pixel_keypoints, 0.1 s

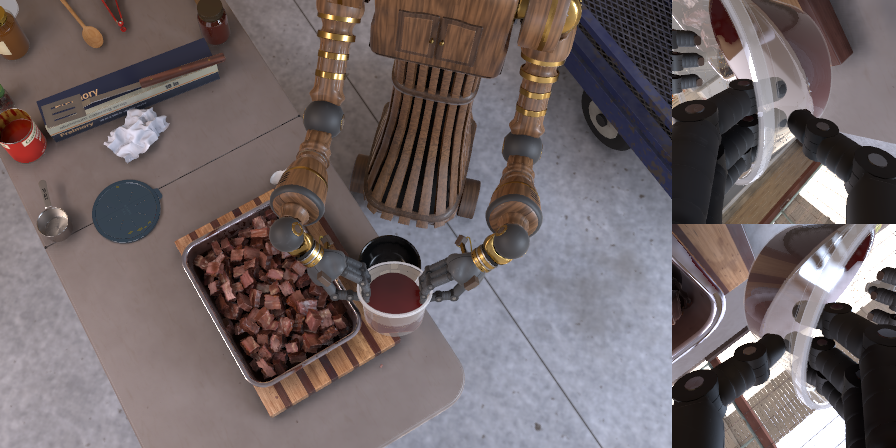R 54 159 1907, 69 58 43, 73 -56 -40, 0, tips 0 -8 143, 23 15 146, 0 7 146, -23 11 145. L 210 160 1904, -71 52 46, 70 51 50, 0, tips 0 12 144, 23 -8 146, 0 -6 146, -23 -12 146. Camera 2868, -1 -37 -93

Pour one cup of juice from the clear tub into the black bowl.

R485558503518609501527599500t500524485i500485494m500484492r500486494 L633564502594609500588600499t500479490i500520489m500514492r500519490
